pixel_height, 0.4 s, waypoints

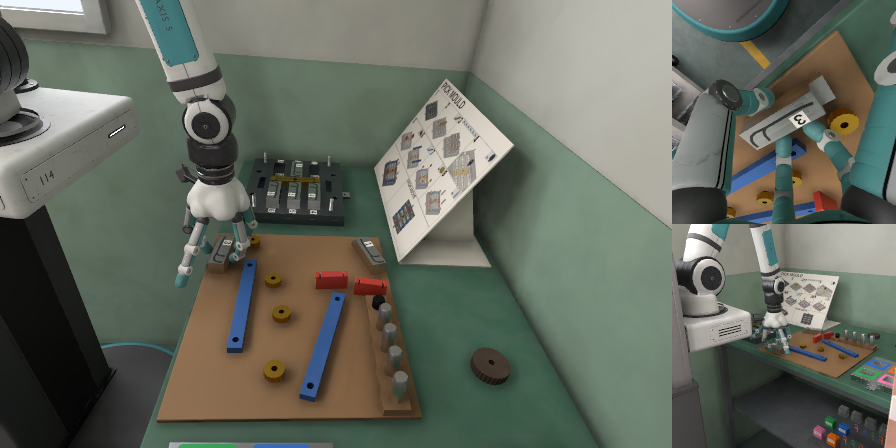R -176 469 587, 0 100 0, 100 0 -4, 41, tips 0 -29 147, 113 -36 129, 17 23 147, -17 23 147, -112 -36 130. Base. Camera 502, 4 56 83, 100 -8 0

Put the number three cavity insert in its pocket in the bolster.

R222247032500500500491t500506500i500500501m497495500r503496500l500500500 B500500500
